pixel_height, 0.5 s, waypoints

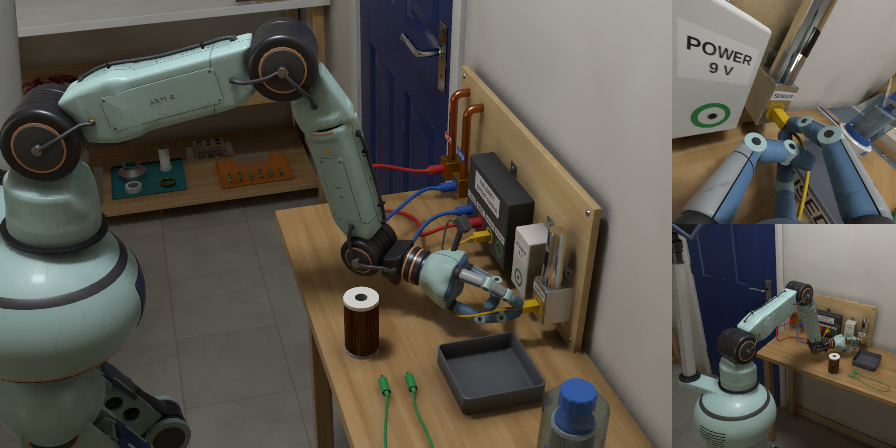R 248 849 1104, 87 11 -49, -49 4 -87, 16, tips 0 26 111, 9 7 148, -9 7 148. Base. Camera 920, -2 53 85, 100 3 0

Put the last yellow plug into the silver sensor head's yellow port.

R512303071500499500501t500500500i506502499m494502499 B500500500
